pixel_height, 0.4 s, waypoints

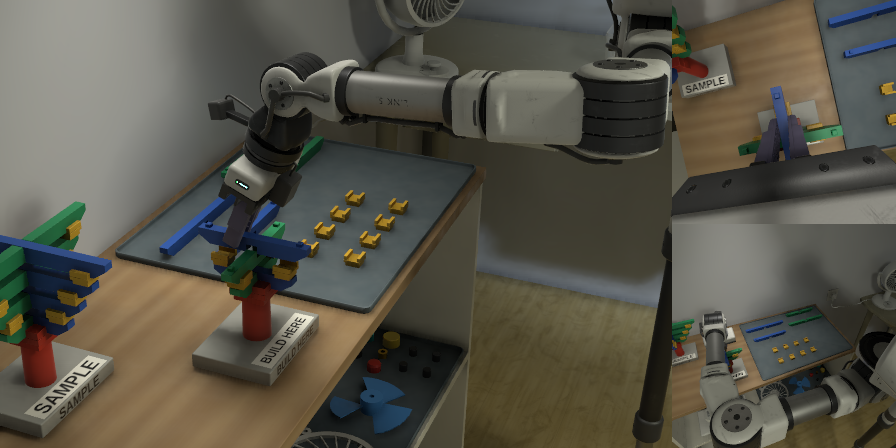R -119 649 1233, -34 93 16, 40 -1 92, 13. Base. Camera 814, 0 46 89, 100 -1 0

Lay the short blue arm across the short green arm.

R237238155500500500487 B500500500
